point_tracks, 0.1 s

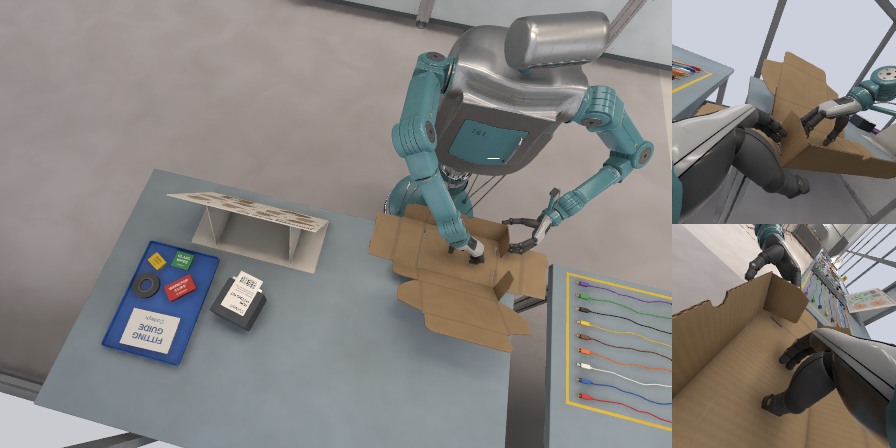R 415 100 1253, -6 40 92, 94 33 -8, 55, tips 15 12 125, 21 82 125, 4 82 125. L 568 35 1260, -93 7 36, 11 -88 46, 71, tips 15 -3 124, 20 -89 125, 4 -90 125. Base. Camera 2056, 3 -39 -92
0: (475.7, 240.5, 1.143)
1: (450.2, 249.6, 1.256)
2: (472.2, 257.3, 1.250)
3: (0.015, 0.012, 0.125)
4: (0.021, 0.082, 0.125)
5: (0.004, 0.082, 0.125)
10: (547.4, 231.2, 1.217)
11: (505.1, 221.4, 1.281)
12: (507.8, 246.0, 1.239)
13: (0.015, -0.003, 0.124)
14: (0.020, -0.089, 0.125)
15: (0.004, -0.090, 0.125)
base: (0.000, 0.000, 0.000)

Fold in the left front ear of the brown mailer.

0: (474.5, 241.0, 1.154)
1: (448.4, 249.3, 1.266)
2: (470.2, 257.0, 1.262)
3: (0.014, 0.012, 0.125)
4: (0.022, 0.085, 0.126)
5: (0.004, 0.080, 0.125)
10: (534.8, 230.6, 1.218)
11: (494.5, 217.7, 1.285)
12: (493.9, 241.9, 1.244)
14: (0.021, -0.091, 0.125)
